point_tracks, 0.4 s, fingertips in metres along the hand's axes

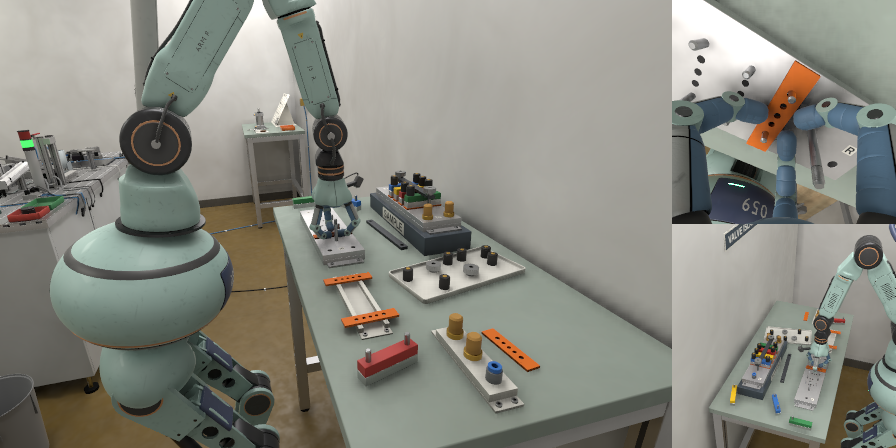R -7 28 959, 3 91 42, 24 41 -88, 22, tips 0 -24 132, 13 10 131, -13 11 131. Base. Camera 390, -4 -93 -35
0: (330.5, 188.0, 0.908)
1: (330.1, 230.9, 0.978)
2: (334.2, 238.5, 0.941)
3 thumb: (0.000, -0.024, 0.132)
4 index: (0.013, 0.010, 0.131)
5 middle: (-0.013, 0.011, 0.131)
base: (0.000, 0.000, 0.000)

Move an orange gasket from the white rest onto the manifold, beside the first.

0: (330.3, 185.6, 0.906)
1: (329.2, 227.6, 0.983)
2: (334.8, 237.6, 0.932)
3 thumb: (0.000, -0.027, 0.132)
4 index: (0.023, 0.014, 0.132)
5 middle: (-0.023, 0.014, 0.132)
